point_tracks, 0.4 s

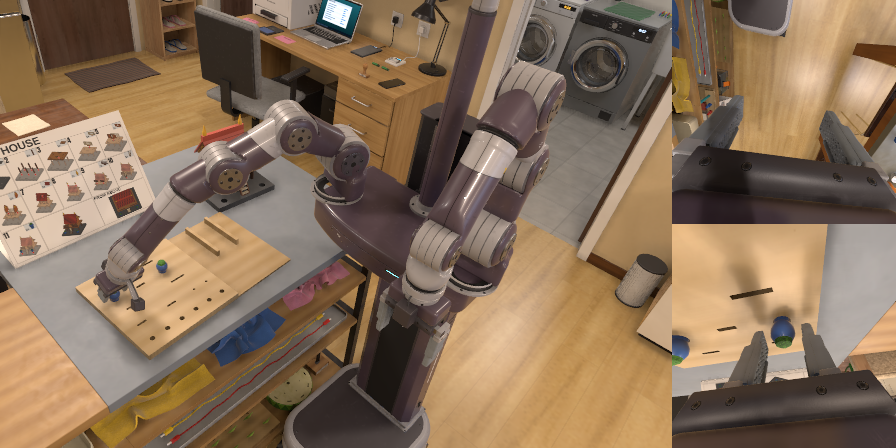R -543 162 1247, -48 44 76, -63 44 -65, 43. L 125 205 912, -12 77 62, 73 50 -48, 94. Base. Camera 1013, 11 -77 -63
0: (120.1, 271.4, 1.156)
1: (123.6, 282.9, 1.267)
2: (100.3, 296.3, 1.227)
10: (419.8, 291.8, 0.837)
11: (431.0, 358.0, 0.885)
12: (380.4, 319.3, 0.940)
base: (0.000, 0.000, 0.000)

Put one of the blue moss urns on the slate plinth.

0: (120.8, 274.0, 1.161)
1: (116.9, 289.4, 1.260)
2: (108.5, 294.3, 1.245)
10: (419.7, 291.7, 0.838)
11: (430.9, 358.0, 0.885)
12: (380.3, 319.4, 0.940)
